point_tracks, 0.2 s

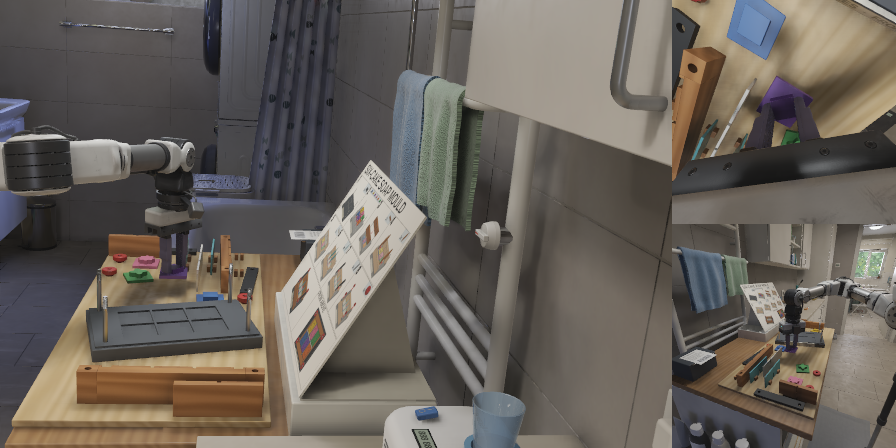R -327 82 1518, -6 96 26, -59 17 -79, 27. Camera 552, 7 -97 -25
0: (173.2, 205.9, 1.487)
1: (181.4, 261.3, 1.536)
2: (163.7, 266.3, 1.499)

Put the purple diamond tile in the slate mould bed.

0: (172.9, 208.1, 1.446)
1: (176.1, 266.3, 1.485)
2: (168.7, 268.6, 1.468)
